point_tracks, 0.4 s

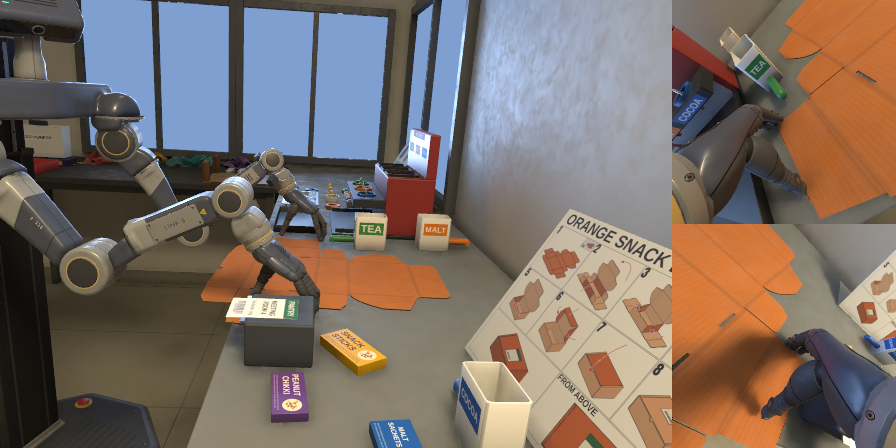R -109 161 957, -16 96 24, 98 14 10, 96, tips 15 -12 123, 21 106 124, 4 108 125, -13 107 122, -28 104 102. L -104 33 1457, -12 96 26, -99 -14 4, 96, tips 15 12 123, 21 -106 124, 4 -109 125, -13 -107 122, -28 -104 102. Base. Camera 1204, 6 -97 -25
0: (288.2, 247.3, 0.928)
1: (250.4, 301.1, 0.951)
2: (309.0, 308.3, 0.963)
3: (0.015, -0.012, 0.123)
4: (0.021, 0.106, 0.124)
5: (0.004, 0.108, 0.125)
6: (-0.013, 0.107, 0.122)
7: (-0.028, 0.104, 0.102)
10: (304.7, 195.0, 1.425)
11: (281.4, 231.2, 1.459)
12: (319.6, 236.6, 1.454)
13: (0.015, 0.012, 0.123)
14: (0.021, -0.106, 0.124)
15: (0.004, -0.109, 0.125)
16: (-0.013, -0.107, 0.122)
17: (-0.028, -0.104, 0.102)
base: (0.000, 0.000, 0.000)

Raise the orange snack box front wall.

0: (272.2, 246.4, 0.926)
1: (233.2, 300.4, 0.945)
2: (292.2, 307.6, 0.963)
5: (0.004, 0.102, 0.126)
10: (285.1, 194.6, 1.422)
11: (261.1, 230.6, 1.453)
12: (299.4, 236.4, 1.453)
15: (0.004, -0.101, 0.126)
